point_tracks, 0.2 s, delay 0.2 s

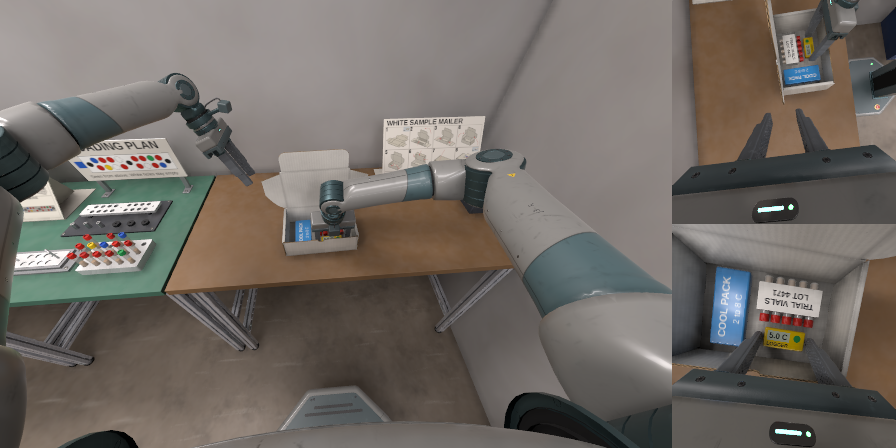R -14 56 792, -3 47 88, 99 -9 8, 82. L -276 -150 709, 38 61 70, 12 72 -69, 44. Base. Head -4 47. Camera 645, 0 -67 -74
0: (331.7, 222.7, 0.686)
1: (316.7, 240.1, 0.788)
2: (345.4, 237.4, 0.796)
10: (219.8, 143.0, 0.625)
11: (246.1, 181.5, 0.686)
12: (249.2, 169.8, 0.731)
base: (0.000, 0.000, 0.000)
head: (-0.070, 0.828)

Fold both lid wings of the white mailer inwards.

0: (332.3, 222.7, 0.688)
1: (317.3, 240.1, 0.789)
2: (345.9, 237.4, 0.798)
